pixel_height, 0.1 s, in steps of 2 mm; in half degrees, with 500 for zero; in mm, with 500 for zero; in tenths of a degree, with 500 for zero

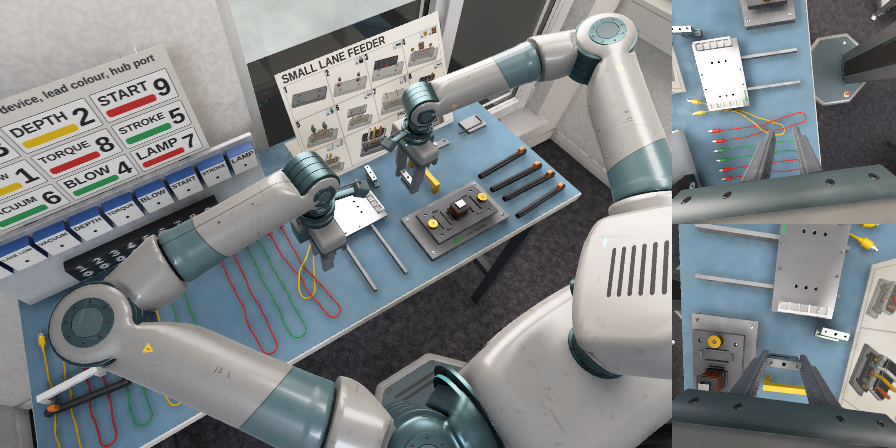R 154 837 648, 0 100 1, -48 -1 88, 56. L -58 736 373, 0 100 0, 50 0 -87, 32. Base. Camera 1775, -4 85 52, 100 4 0

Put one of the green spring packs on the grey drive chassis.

R424189483499499499490 L322256519 B500500500
